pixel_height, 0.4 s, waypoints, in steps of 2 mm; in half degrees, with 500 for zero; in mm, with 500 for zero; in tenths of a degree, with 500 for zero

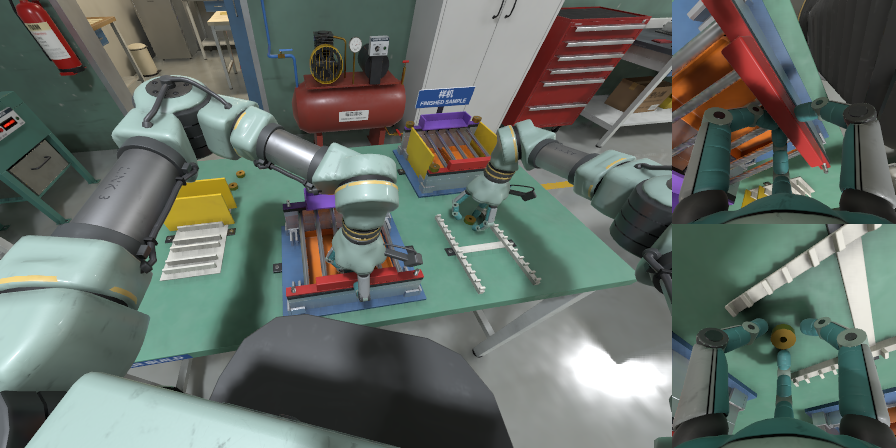R 381 517 475, 0 100 0, -77 0 -63, 43, tips 0 -29 147, 25 15 146, -26 15 147. L 38 445 247, 0 100 0, 16 0 -99, 13, tips 0 20 133, 8 -9 129, -6 -9 128. Base. Camera 1334, 0 75 66, 100 0 0

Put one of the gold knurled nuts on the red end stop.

R470218408500500500490t500508500i494496500m507496500 L354277444500500500487t500493496i497505497m502504497 B500500500
